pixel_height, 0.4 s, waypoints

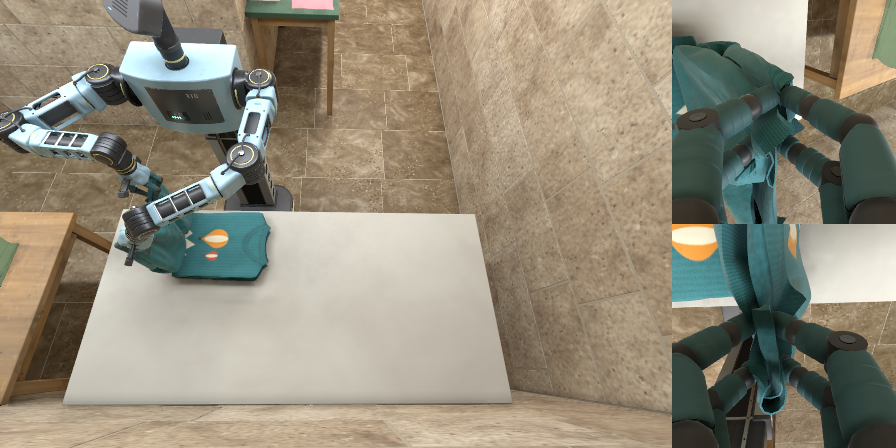R -594 919 521, -2 100 0, -100 -2 2, 2, tips 18 -23 129, 19 -5 128, -19 -1 129, -19 -19 130. L -598 919 326, -56 83 1, -83 -56 2, 0, tips 19 5 130, 19 -11 131, -19 -20 129, -19 -2 129. Base. Camera 1226, 3 91 40, 100 -3 0

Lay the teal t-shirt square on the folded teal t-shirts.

R198202216500500518498t500537478i500459447m500457445r500552452 L186253216500500498500t500464468i500550445m500548460r500459448 B500500500
